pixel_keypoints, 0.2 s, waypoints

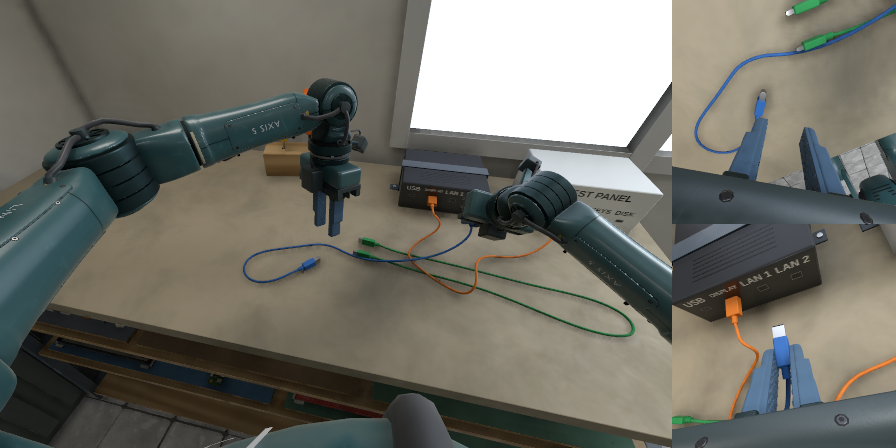R 275 -8 618, 0 12 99, 96 27 -3, 13. L -16 0 556, -5 86 50, 61 42 -67, 33. Base. Head 13 42. Camera 485, 0 -74 -67

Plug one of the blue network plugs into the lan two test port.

R665474548635490538645491536 L489423515490522524476500523 B500500500
